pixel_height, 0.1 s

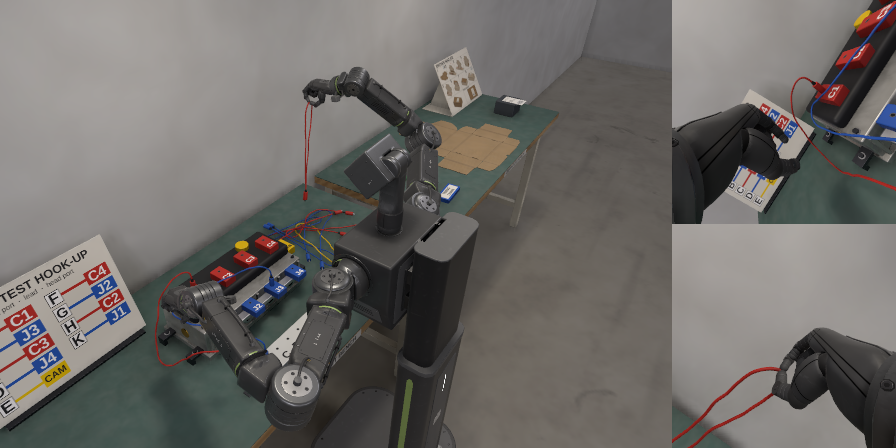R -86 645 1612, -44 86 27, -73 -51 45, 0, tips 15 32 91, 16 44 91, 6 38 52, -9 36 47, -18 35 43. L -378 901 885, -31 95 8, 57 26 -78, 15, tips 12 -20 105, 13 -59 105, 5 -36 62, -8 -34 55, -18 -33 50. Base. Camera 1137, 0 58 82, 100 -1 0

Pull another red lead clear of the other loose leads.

R308102493500500500501t501513492i503488492m500500500r500500500l500500500 L179313237500500500499t500500500i500500500m500500500l500500499 B500500500
